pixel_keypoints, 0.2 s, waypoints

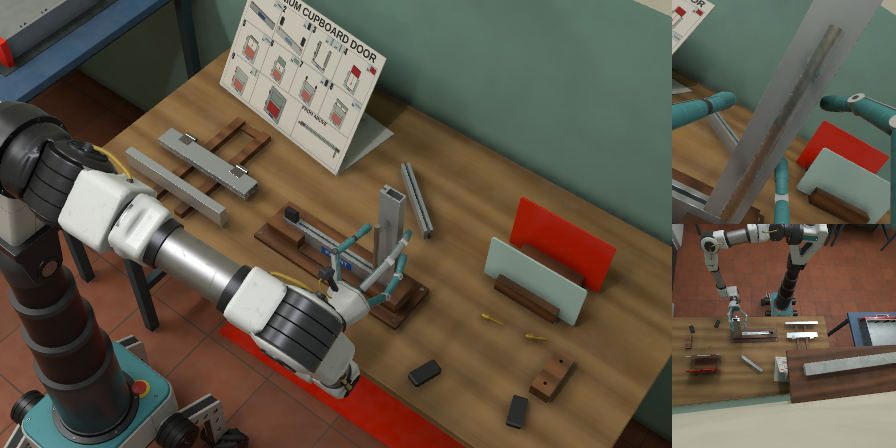R 111 37 1719, 57 -65 50, 82 46 -34, 88, tips 0 -60 198, 43 23 200, -38 19 201. Base. Camera 1569, 0 -61 -79

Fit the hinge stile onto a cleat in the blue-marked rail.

R522591500533507501582548499t500513501i502502499m489507498 B500500500
